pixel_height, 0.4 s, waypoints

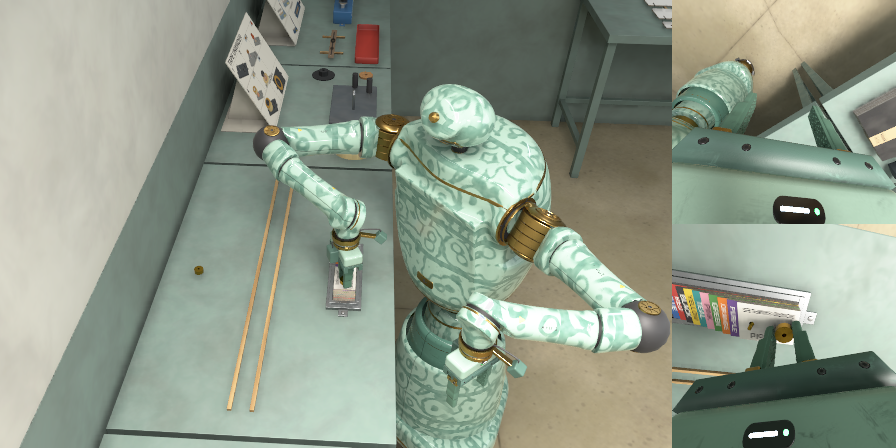R 34 1176 1213, 0 100 0, 32 0 -95, 23. L 269 1089 814, 0 100 0, -80 0 -60, 73. Base. Camera 1251, 1 64 77, 100 -1 0

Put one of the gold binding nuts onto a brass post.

R344278075500607500477 L466388162501500500500 B500500501
